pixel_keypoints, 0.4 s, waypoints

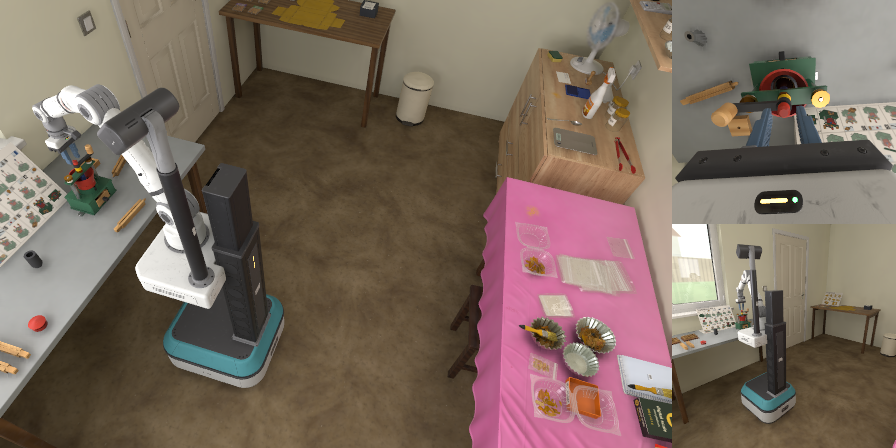R -1044 -261 1686, -7 64 76, -27 73 -63, 32. Base. Camera 1441, 7 -64 -77

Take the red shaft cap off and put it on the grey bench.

R227369507244398507236411507 B500500500
